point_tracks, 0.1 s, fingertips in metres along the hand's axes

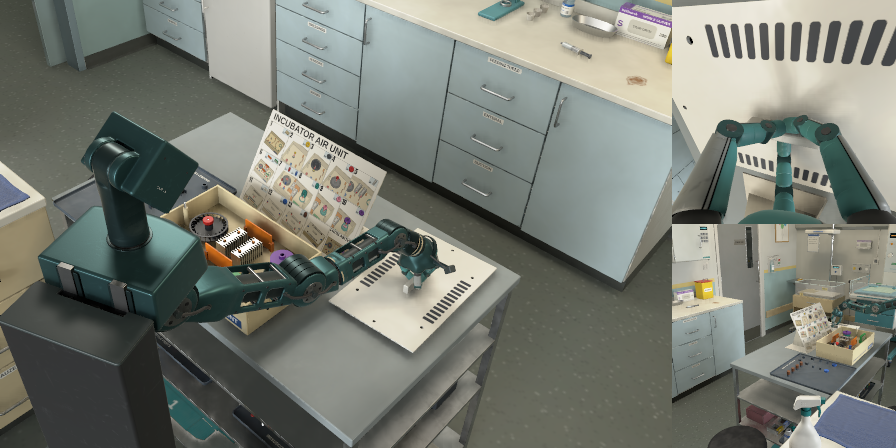R 215 146 1812, 10 63 77, -92 36 -17, 7, tips 0 -6 145, 5 3 150, -20 12 152. Base. Camera 1308, 4 -76 -65
0: (417.4, 251.8, 1.719)
1: (422.6, 277.4, 1.814)
2: (413.3, 281.2, 1.810)
3 thumb: (0.000, -0.006, 0.145)
4 index: (0.005, 0.003, 0.150)
5 middle: (-0.020, 0.012, 0.152)
base: (0.000, 0.000, 0.000)

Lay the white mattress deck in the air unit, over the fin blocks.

0: (418.3, 243.1, 1.701)
1: (430.5, 266.5, 1.799)
2: (407.4, 276.0, 1.788)
3 thumb: (0.000, 0.018, 0.124)
4 index: (-0.036, -0.020, 0.095)
5 middle: (0.029, -0.016, 0.100)
